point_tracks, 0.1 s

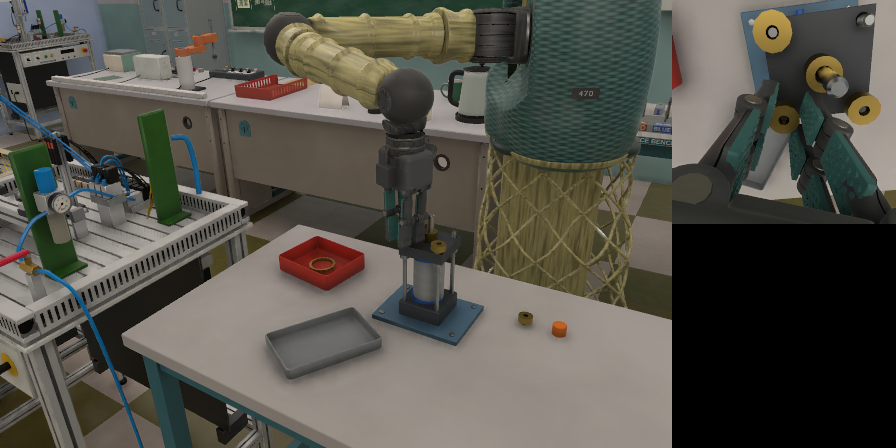R 119 12 966, 5 90 43, 53 34 -78, 22. Base. Camera 607, -5 -90 -43
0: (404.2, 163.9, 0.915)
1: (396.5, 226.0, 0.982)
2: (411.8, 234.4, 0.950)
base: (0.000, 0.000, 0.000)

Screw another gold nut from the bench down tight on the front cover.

0: (404.0, 164.3, 0.915)
1: (402.6, 226.7, 0.979)
2: (406.2, 234.2, 0.953)
